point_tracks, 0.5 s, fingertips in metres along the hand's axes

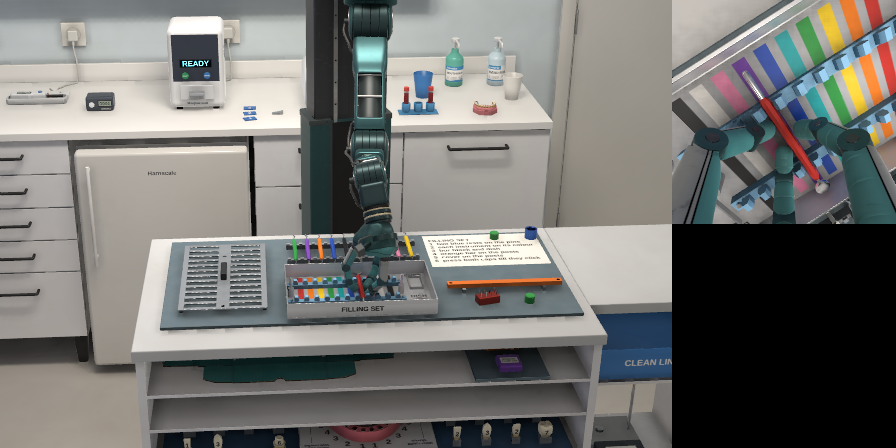R 61 138 2393, -22 90 39, -55 -44 71, 21, tips 0 -19 152, 17 10 152, -16 9 152. Base. Camera 1139, 0 -91 -41
0: (376.0, 237.2, 2.346)
1: (368.4, 290.8, 2.378)
2: (357.6, 281.6, 2.407)
3 thumb: (0.000, -0.019, 0.152)
4 index: (0.017, 0.010, 0.152)
5 middle: (-0.016, 0.009, 0.152)
base: (0.000, 0.000, 0.000)

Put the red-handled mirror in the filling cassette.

0: (378.1, 237.7, 2.347)
1: (366.6, 289.4, 2.383)
2: (359.9, 283.5, 2.401)
3 thumb: (0.000, -0.010, 0.152)
4 index: (0.012, 0.007, 0.152)
5 middle: (-0.007, 0.004, 0.153)
